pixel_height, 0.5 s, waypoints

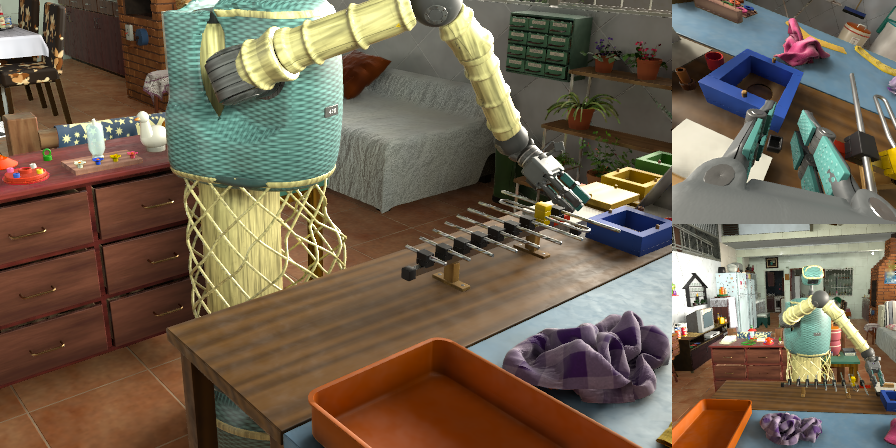R 594 623 1720, 60 53 -59, -70 0 -71, 32. Base. Camera 706, 0 37 93, 100 0 0

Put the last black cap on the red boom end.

R575219036501498501500 B500500500
